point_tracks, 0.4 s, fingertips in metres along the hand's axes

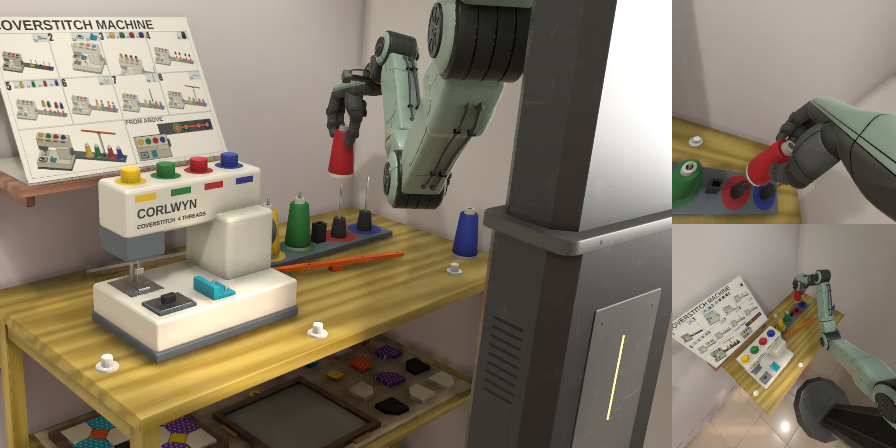R 17 -201 1749, -15 88 46, -42 -48 77, 37, tips 19 26 148, 31 81 150, 8 82 150, -14 51 67. Base. Camera 615, 6 -95 -31
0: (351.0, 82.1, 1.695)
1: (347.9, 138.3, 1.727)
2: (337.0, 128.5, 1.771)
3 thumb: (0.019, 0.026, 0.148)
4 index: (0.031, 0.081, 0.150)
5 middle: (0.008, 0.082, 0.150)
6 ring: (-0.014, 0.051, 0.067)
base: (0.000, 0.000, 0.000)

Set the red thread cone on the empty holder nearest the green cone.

0: (350.8, 82.3, 1.701)
1: (346.6, 137.0, 1.741)
2: (338.9, 129.7, 1.774)
3 thumb: (0.021, 0.043, 0.145)
4 index: (0.030, 0.074, 0.148)
5 middle: (0.008, 0.074, 0.147)
6 ring: (-0.014, 0.051, 0.068)
